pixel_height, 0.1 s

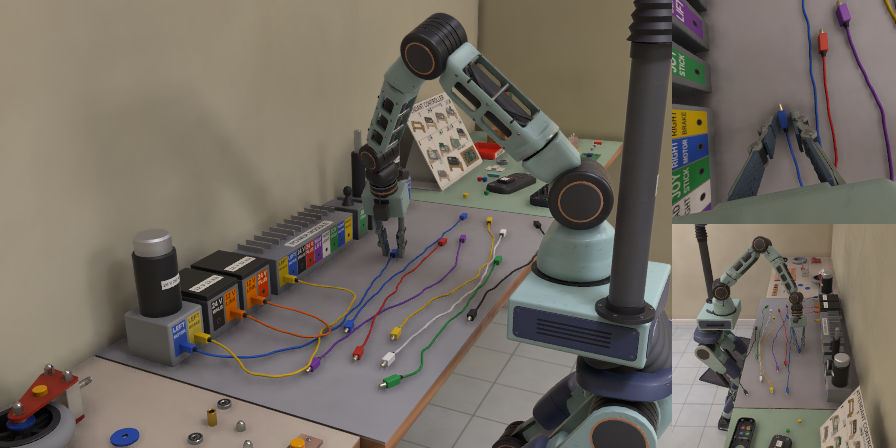R 118 635 1648, 13 93 35, 94 0 -35, 26. Base. Camera 661, -1 33 95, 100 3 0

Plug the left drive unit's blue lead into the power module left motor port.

R392246026500500500474 B500500500
